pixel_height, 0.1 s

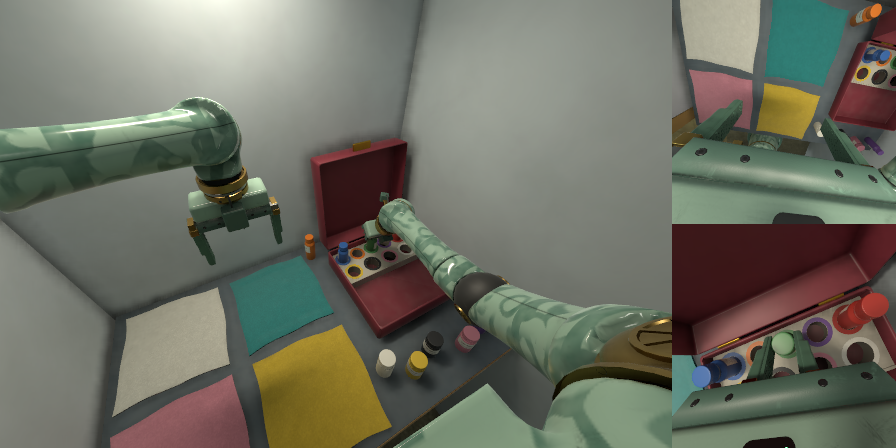R 124 601 619, -16 85 51, 95 0 30, 27. L -165 342 326, 0 100 0, 90 0 43, 110. Camera 697, 0 66 75, 100 0 0

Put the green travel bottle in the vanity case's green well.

R372235096500500500517 L245245355
